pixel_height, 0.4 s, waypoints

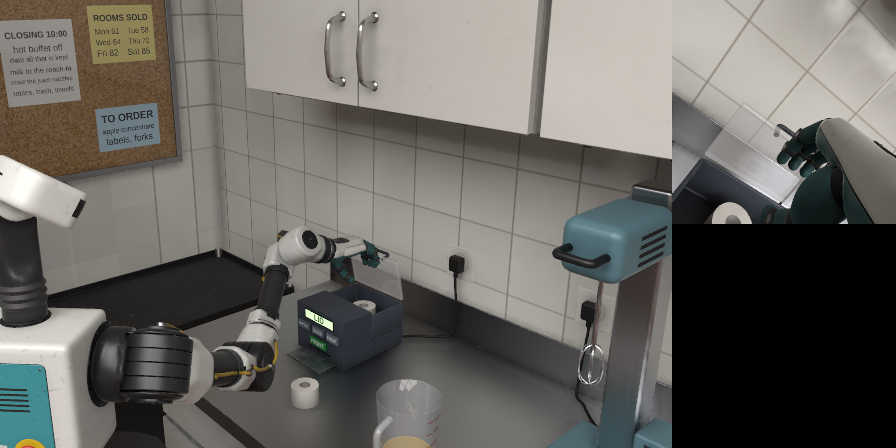R 51 643 1565, 39 86 33, 65 -51 56, 46, tips 15 17 124, 21 77 126, 4 78 125, -13 77 122, -27 79 109. Camera 840, 0 32 95, 100 0 0

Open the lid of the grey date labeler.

R367263202499500502499t500500500m501499501r500500500l500500500
